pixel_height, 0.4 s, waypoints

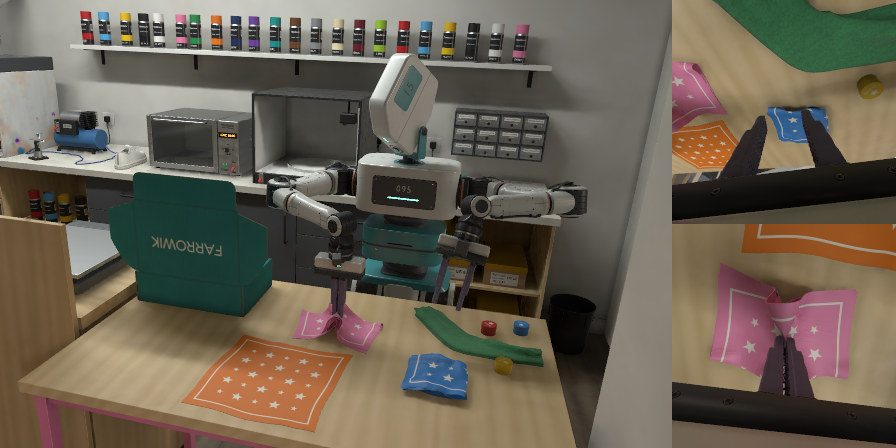R 31 699 1326, -1 100 0, -96 -1 28, 3. L 307 615 1246, -27 88 -39, 92 12 -37, 50. Base. Camera 747, 1 32 95, 100 -4 0

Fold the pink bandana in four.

R341295096500499497497 L446302132
